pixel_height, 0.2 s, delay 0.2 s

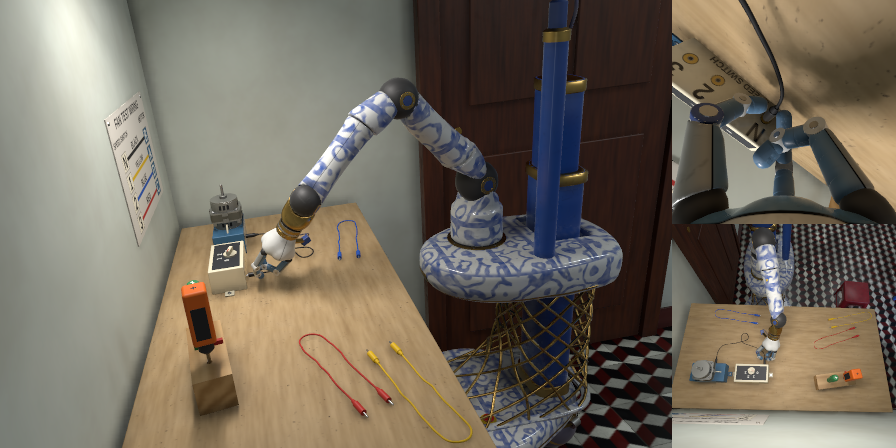R -256 637 1214, -57 81 14, 16 27 -95, 18, tips 0 -29 141, -18 -10 95, 1 0 140. Base. Camera 664, -4 39 92, 100 10 0

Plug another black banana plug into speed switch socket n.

R261274027500501500501t500500500i500500501m500500500 B500500500
